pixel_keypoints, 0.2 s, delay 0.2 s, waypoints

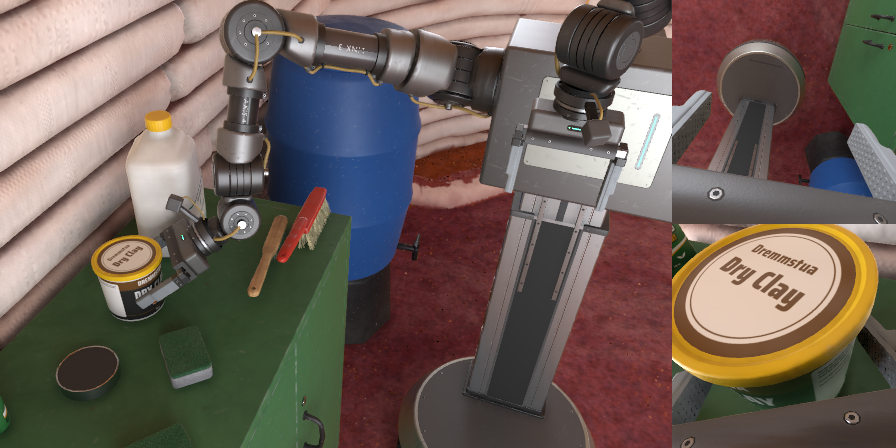R -348 98 1066, -84 54 -2, -38 -55 74, 110. L 301 -45 825, -3 81 59, -94 -23 26, 110. Camera 768, 3 -81 -59

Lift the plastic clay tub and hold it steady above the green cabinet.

R358534504308626506298558506 L740330500
